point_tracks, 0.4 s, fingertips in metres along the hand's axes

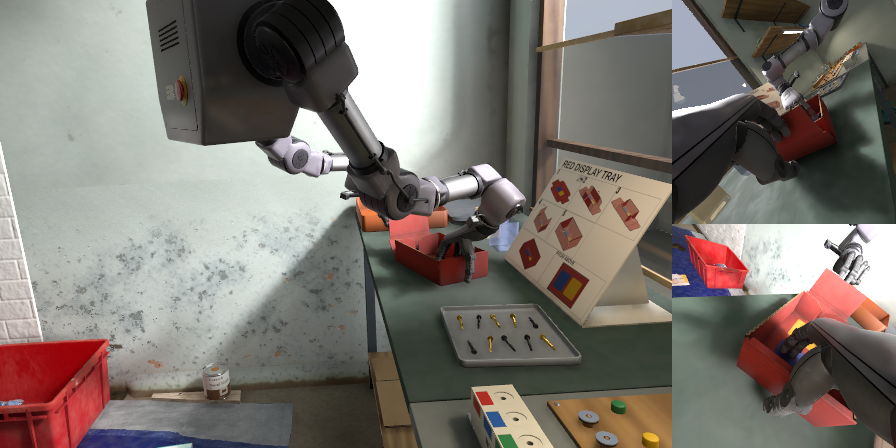R 289 118 1231, -8 98 19, -53 -20 82, 69, tips 15 4 124, 24 89 125, 5 88 124, -11 40 66, -27 38 59. L 175 -3 1462, 36 90 -25, -45 40 80, 39, tips 15 -20 124, 23 -74 125, 5 -74 125, -11 -40 66, -27 -38 60. Base. Camera 450, -5 -97 -25
0: (459.3, 223.4, 1.209)
1: (467.0, 276.7, 1.195)
2: (440.5, 266.5, 1.268)
3 thumb: (0.015, 0.004, 0.124)
4 index: (0.024, 0.089, 0.125)
5 middle: (0.005, 0.088, 0.124)
6 ring: (-0.011, 0.040, 0.066)
7 little: (-0.027, 0.038, 0.059)
10: (379.4, 185.7, 1.491)
11: (389.9, 226.1, 1.485)
12: (401.0, 217.8, 1.438)
13 thumb: (0.015, -0.020, 0.124)
14 index: (0.023, -0.074, 0.125)
15 middle: (0.005, -0.074, 0.125)
16 ring: (-0.011, -0.040, 0.066)
17 little: (-0.027, -0.038, 0.060)
base: (0.000, 0.000, 0.000)

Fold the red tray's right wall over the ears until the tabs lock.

0: (457.4, 229.5, 1.215)
1: (466.9, 282.9, 1.191)
2: (438.6, 273.1, 1.273)
5 middle: (0.005, 0.102, 0.128)
6 ring: (-0.011, 0.040, 0.065)
10: (392.1, 189.3, 1.442)
11: (403.4, 230.8, 1.425)
12: (412.9, 221.2, 1.376)
14 index: (0.023, -0.073, 0.125)
